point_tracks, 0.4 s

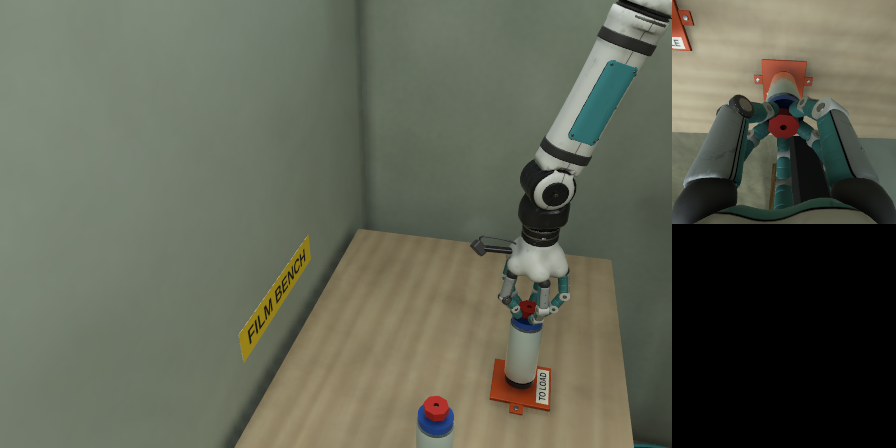R 350 151 1045, 6 86 51, 94 -22 26, 30, tips 0 -24 147, 23 -7 147, 13 18 147, -14 18 146, -23 -8 147. Base. Camera 1675, -6 -86 -51
0: (536.4, 251.4, 0.983)
1: (516.6, 310.2, 1.038)
2: (540.1, 303.0, 1.051)
3: (0.000, -0.024, 0.147)
4: (0.023, -0.007, 0.147)
5: (0.013, 0.018, 0.147)
6: (-0.014, 0.018, 0.146)
7: (-0.023, -0.008, 0.147)
base: (0.000, 0.000, 0.000)

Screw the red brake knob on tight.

0: (536.8, 251.5, 0.982)
1: (515.9, 310.5, 1.037)
2: (541.1, 303.1, 1.051)
3: (0.000, -0.025, 0.147)
4: (0.023, -0.006, 0.147)
5: (0.014, 0.020, 0.147)
6: (-0.014, 0.019, 0.146)
7: (-0.025, -0.009, 0.147)
